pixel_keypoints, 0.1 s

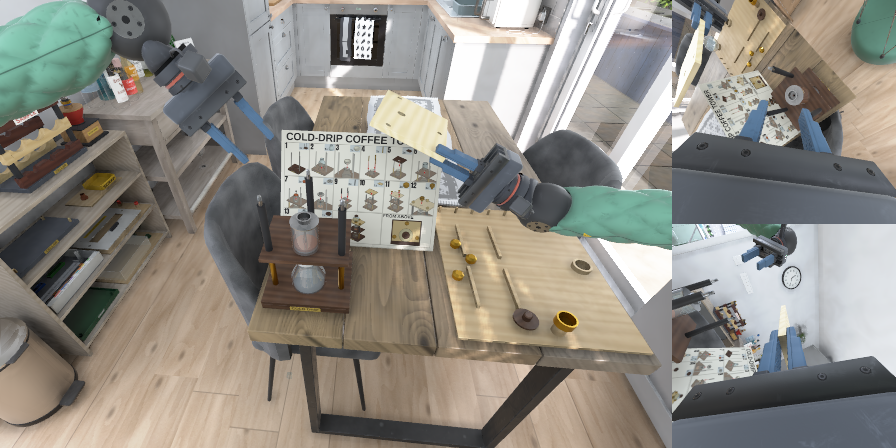R 182 -120 583, -90 -44 -4, 36 -67 -65, 10. L -131 -127 525, 57 58 58, -73 68 4, 44. Base. Camera 652, 0 -75 -66

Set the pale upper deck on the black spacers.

R653430503591400474598384485 L352299518409403511434356495 B500500500
